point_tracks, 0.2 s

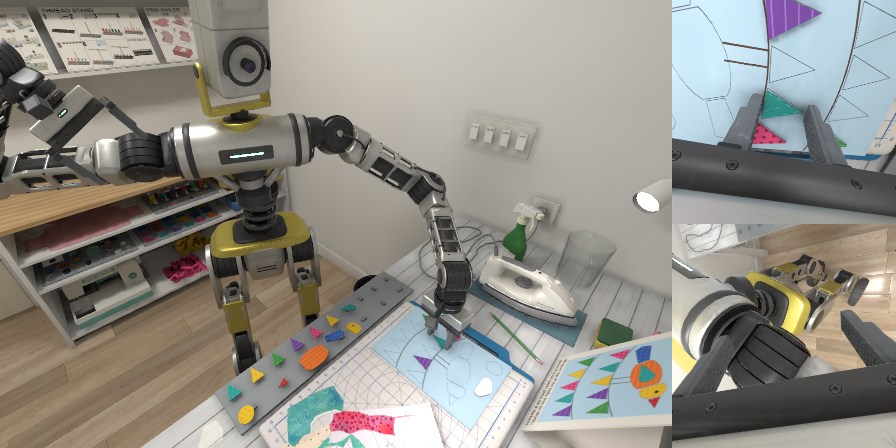R -427 -134 634, 51 56 65, -53 80 -27, 110. L 264 289 822, 2 84 55, -59 -43 68, 44. Base. Camera 1489, -2 -84 -54
0: (52.4, 106.7, 0.556)
1: (141.3, 131.1, 0.652)
2: (94.2, 180.4, 0.617)
10: (446.8, 303.5, 0.756)
11: (428.8, 328.2, 0.844)
12: (448.9, 345.0, 0.800)
base: (0.000, 0.000, 0.000)

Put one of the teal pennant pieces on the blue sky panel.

0: (52.2, 106.7, 0.556)
1: (141.2, 131.1, 0.652)
2: (94.1, 180.4, 0.617)
10: (446.8, 303.2, 0.756)
11: (427.3, 326.6, 0.847)
12: (450.8, 346.2, 0.797)
